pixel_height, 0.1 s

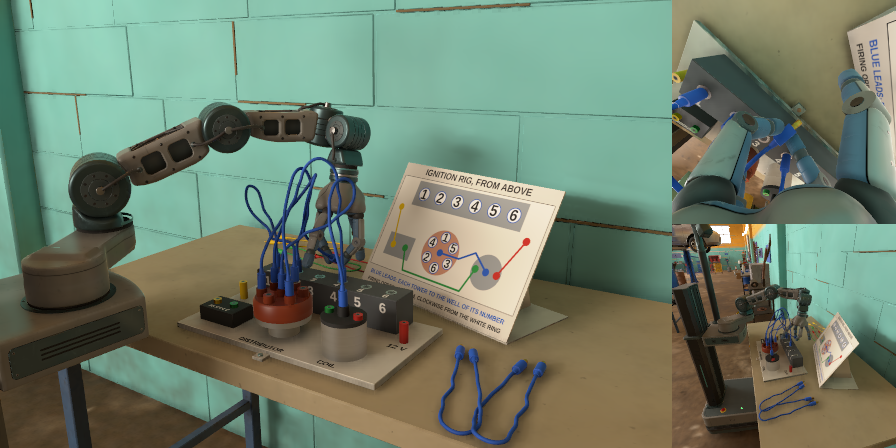R -10 436 1299, -12 98 -17, 82 0 -57, 9, tips 0 -13 156, 98 0 155, 0 16 157, -97 0 156. Base. Camera 529, -1 27 96, 100 2 0

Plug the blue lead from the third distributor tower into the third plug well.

R334259089500500500491t500516491i500500500m500472482 B500500500
